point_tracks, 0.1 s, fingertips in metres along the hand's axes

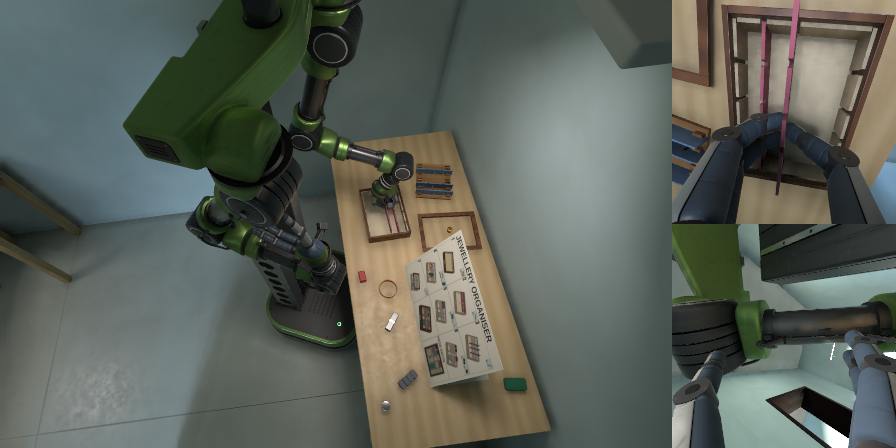R -141 0 869, -73 -56 -39, -55 13 83, 126, tips 0 -75 146, 12 74 147, -12 74 147. L 190 -72 1512, 16 48 86, -98 21 7, 0, tips 0 7 144, 12 -7 146, -12 -7 146. Base. Camera 2184, -4 -46 -88
0: (311.9, 251.9, 0.916)
1: (285.7, 218.2, 0.809)
2: (258.4, 226.9, 0.930)
3 thumb: (0.000, -0.075, 0.146)
4 index: (0.012, 0.074, 0.147)
5 middle: (-0.012, 0.074, 0.147)
10: (382.7, 187.0, 1.408)
11: (382.0, 204.9, 1.512)
12: (387.1, 203.8, 1.511)
13 thumb: (0.000, 0.007, 0.144)
14 index: (0.012, -0.007, 0.146)
15 middle: (-0.012, -0.007, 0.146)
base: (0.000, 0.000, 0.000)

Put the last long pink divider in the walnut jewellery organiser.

10: (382.6, 187.9, 1.413)
11: (381.9, 205.7, 1.517)
12: (387.0, 204.6, 1.516)
13 thumb: (0.000, -0.018, 0.130)
14 index: (0.012, 0.017, 0.132)
15 middle: (-0.012, 0.016, 0.133)
